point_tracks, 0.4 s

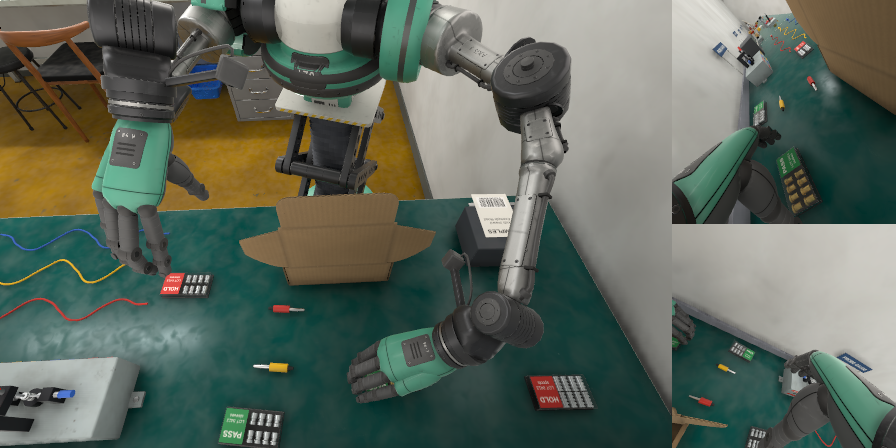R -199 5 404, 1 58 82, -20 80 -56, 96, tips 15 -12 123, 21 106 124, 4 106 125, -13 107 122, -28 104 102. L 97 234 515, 3 63 78, 99 -12 6, 96, tips 15 21 118, 21 -114 120, 4 -116 121, -12 -116 116, -28 -112 97. Base. Camera 606, -1 -58 -81
0: (129.9, 157.2, 0.305)
1: (200.7, 193.0, 0.436)
2: (157.6, 266.1, 0.371)
3: (0.015, -0.012, 0.123)
4: (0.021, 0.106, 0.124)
5: (0.004, 0.106, 0.125)
6: (-0.013, 0.107, 0.122)
7: (-0.028, 0.104, 0.102)
10: (404.1, 340.5, 0.421)
11: (427.7, 359.7, 0.518)
12: (358.8, 370.1, 0.511)
13: (0.015, 0.021, 0.118)
14: (0.021, -0.114, 0.120)
15: (0.004, -0.116, 0.121)
16: (-0.012, -0.116, 0.116)
17: (-0.028, -0.112, 0.097)
base: (0.000, 0.000, 0.000)

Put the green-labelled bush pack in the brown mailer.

0: (130.6, 156.2, 0.305)
1: (201.1, 192.4, 0.436)
2: (158.1, 265.3, 0.371)
10: (394.9, 332.5, 0.460)
11: (421.6, 361.7, 0.545)
12: (356.5, 374.1, 0.535)
13: (0.015, 0.018, 0.120)
14: (0.021, -0.107, 0.124)
15: (0.004, -0.108, 0.124)
16: (-0.012, -0.108, 0.121)
17: (-0.028, -0.107, 0.101)
